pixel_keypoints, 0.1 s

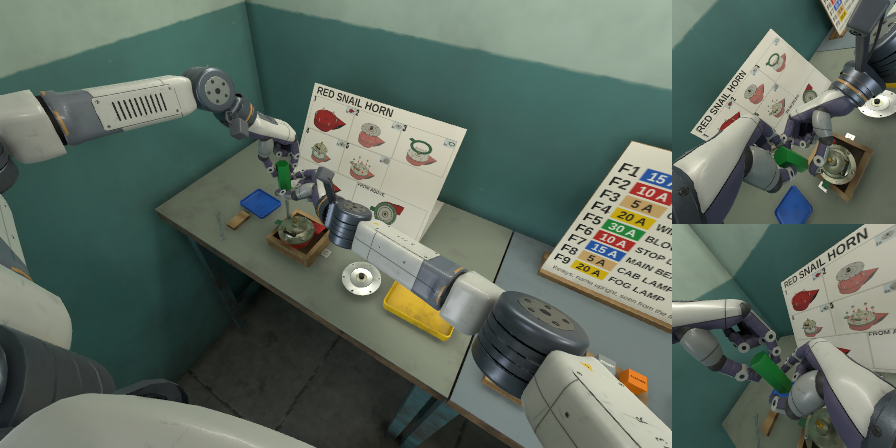R -115 -89 728, -89 -4 46, 35 -69 63, 23, tips 15 21 124, 15 73 126, 6 43 74, -10 40 66, -21 40 59. L -118 -121 701, -1 67 74, -88 34 -32, 11, tips 15 -28 124, 16 -64 125, 6 -45 62, -10 -42 56, -22 -41 51. Base. Head 24 48. Camera 646, 0 -67 -74

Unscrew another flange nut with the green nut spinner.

R495440500444450497455431503t500500500i500500500m500500500l499500500 L439343501443420501450414501t501488497i502512497m500500500r500500500l500500500 B500500500 E499500
